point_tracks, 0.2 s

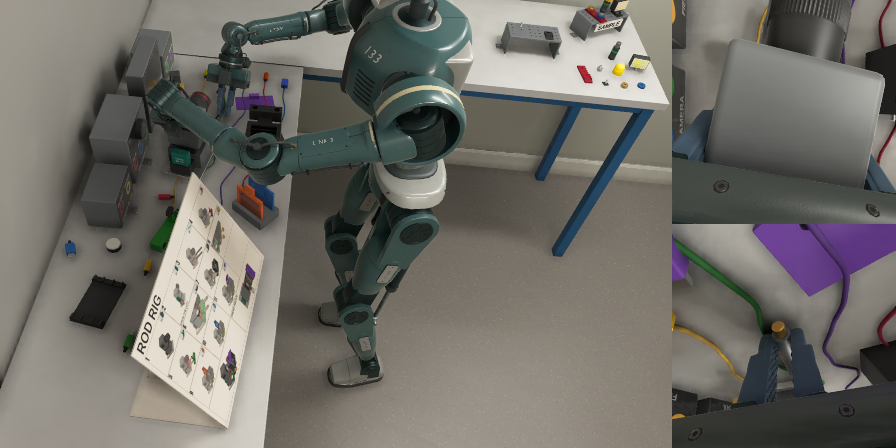R -312 -316 1780, -20 93 32, 97 23 -6, 13. L -373 -232 1596, 1 22 98, 97 22 -6, 82. Base. Camera 1226, 10 -63 -77
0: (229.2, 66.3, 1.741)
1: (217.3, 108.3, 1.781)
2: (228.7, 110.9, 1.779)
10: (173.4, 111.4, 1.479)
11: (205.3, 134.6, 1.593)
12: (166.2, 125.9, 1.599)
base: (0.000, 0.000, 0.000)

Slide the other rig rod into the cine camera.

0: (229.3, 63.0, 1.732)
1: (219.6, 105.7, 1.773)
2: (226.5, 107.3, 1.772)
10: (173.6, 113.4, 1.484)
11: (202.9, 135.8, 1.598)
12: (168.9, 128.2, 1.603)
base: (0.000, 0.000, -0.001)
